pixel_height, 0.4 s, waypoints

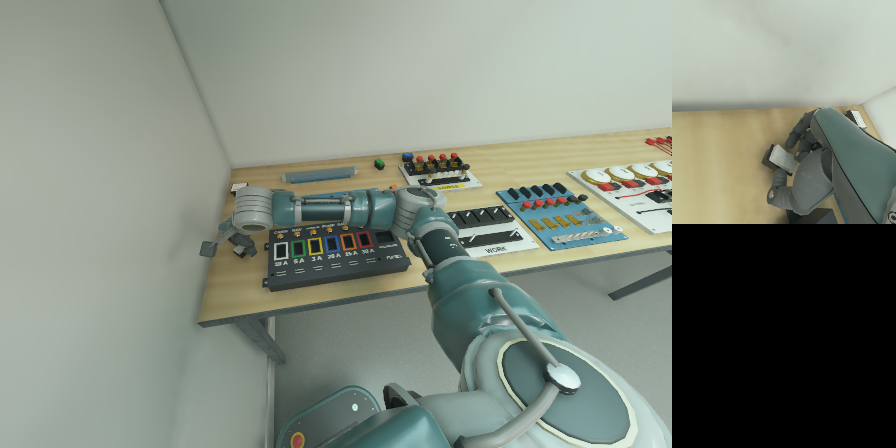R -250 497 345, 0 100 0, -83 0 55, 16, tips 17 25 107, 17 69 107, 6 43 74, -10 40 66, -22 39 60. Base. Camera 515, 0 75 66, 100 0 0

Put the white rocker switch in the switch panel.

R242247019500500500492t501505499i501493500m500500500r500500500l500500500
